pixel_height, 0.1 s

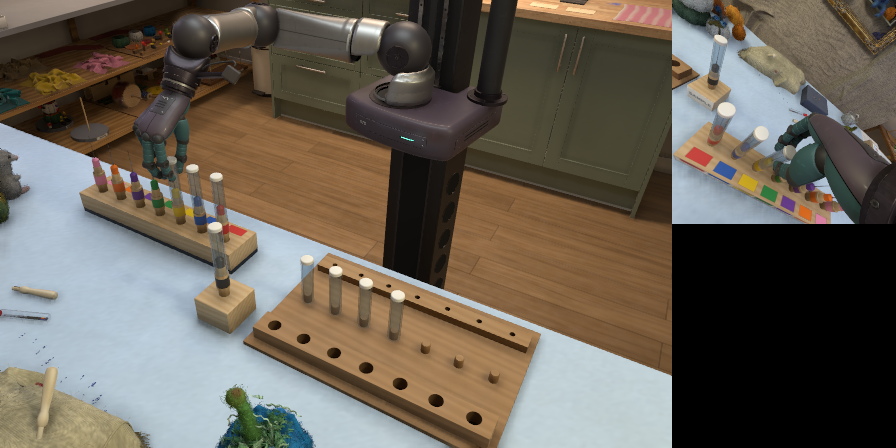R -289 506 863, -1 100 -2, -51 -2 -86, 12, tips 14 32 124, 24 59 125, 6 60 125, -10 43 56, -22 42 51. Base. Camera 666, 1 58 81, 100 -1 0

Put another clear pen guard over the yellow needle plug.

R171169161500500500488t501508498i499495498m500496499r500500500l500500500 B500500500
